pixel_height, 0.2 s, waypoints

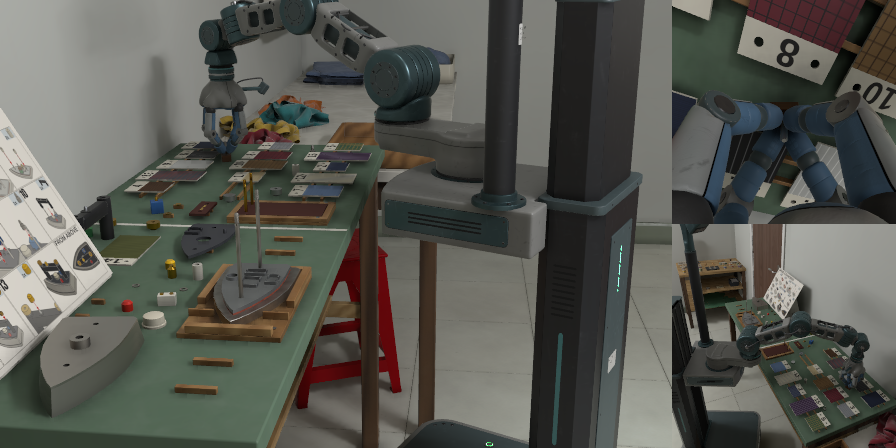R -272 459 2048, 0 100 0, -54 0 -84, 9, tips 0 -15 155, 13 0 154, 0 12 154, -12 0 154. Base. Camera 493, -1 31 95, 100 2 0

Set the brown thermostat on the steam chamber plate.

R225146034500500500491t500515491i477500485m500477485r524500485
